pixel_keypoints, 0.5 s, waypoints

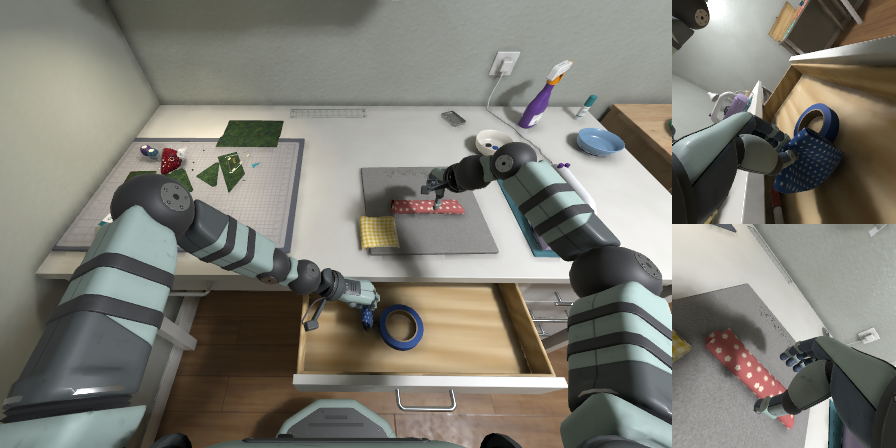R 260 -77 751, 0 59 81, 0 -81 59, 61, tips 13 2 105, 18 76 106, 3 76 105, -11 76 102. L 72 200 680, 25 54 80, -97 13 21, 0, tips 14 -36 103, 18 -48 105, 4 -46 105, -11 -42 102. Base. Head 0 52. Camera 754, 0 -61 -79

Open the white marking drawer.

R605410546595478536589442541t500500500i500500500m500501500r500501500 L502600530506624529517623528t501492497i499506498m500502499r500500500 B500500500
